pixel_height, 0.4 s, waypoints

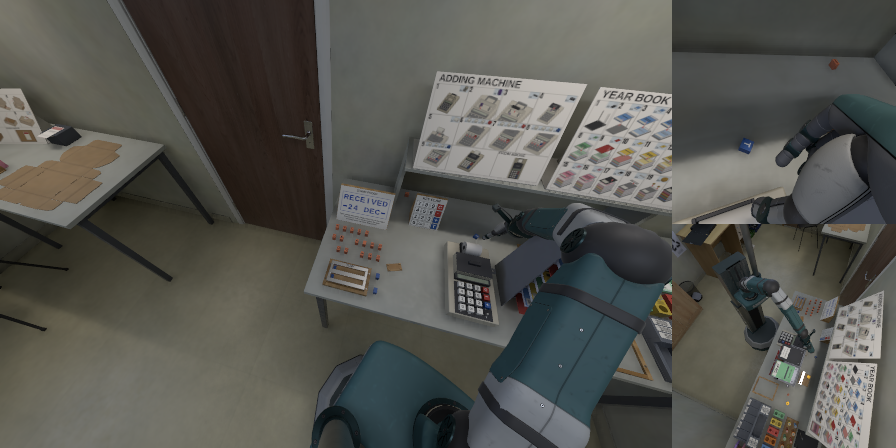R 584 712 468, -28 95 15, 86 18 47, 21, tips 15 22 124, 16 72 125, 6 43 74. Base. Camera 850, 0 81 59, 100 0 0

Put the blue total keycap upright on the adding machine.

R479233038506480481501t500500500i500500500m500500500 B500500500
